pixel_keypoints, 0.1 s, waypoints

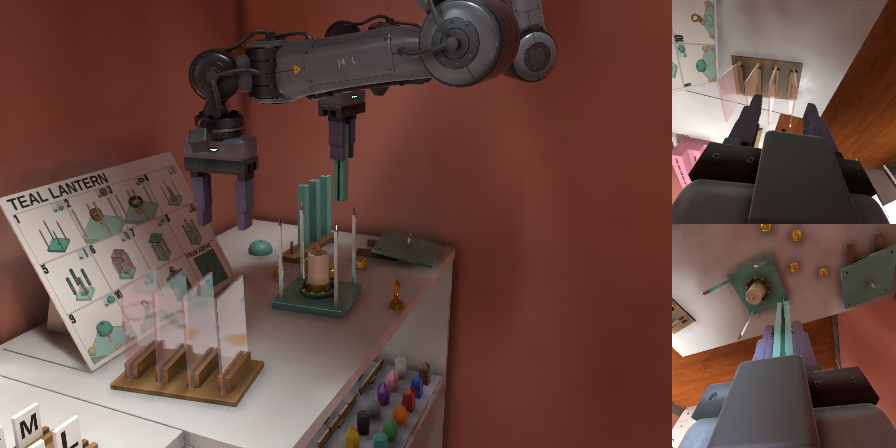R 12 -138 1254, -1 95 30, 52 -25 82, 23. L -165 -9 962, 0 95 30, 95 10 -30, 56. Base. Camera 522, 0 -96 -30

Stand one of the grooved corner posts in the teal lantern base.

R513292480510390484516385478 L385370501412493500366485501 B500500500
